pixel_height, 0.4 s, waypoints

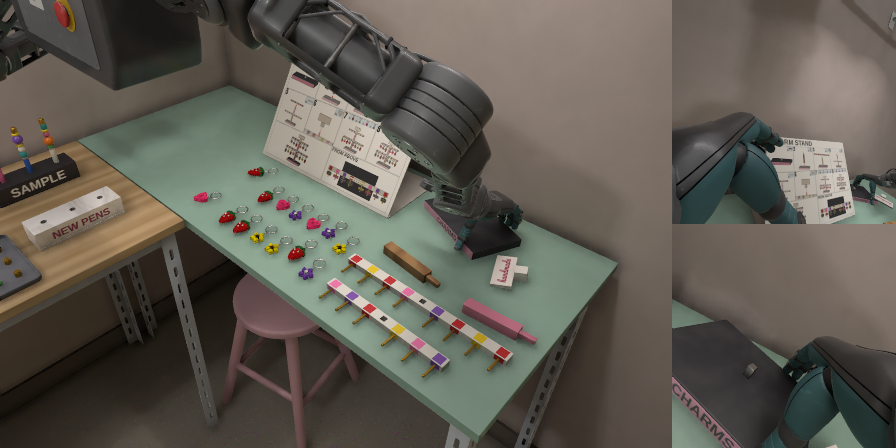R 320 702 884, 16 98 14, 80 -21 57, 96, tips 25 -27 117, 21 99 126, 4 100 125, -12 99 122. L -366 414 1209, 71 52 -48, -69 37 -62, 96, tips 15 12 123, 21 -106 124, 4 -106 125, -13 -107 122. Base. Camera 724, 0 61 79, 100 0 0

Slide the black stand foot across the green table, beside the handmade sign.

R512219029503480492491t477559506i500500500m500500500r500500500 L174042309500500500500 B500500500
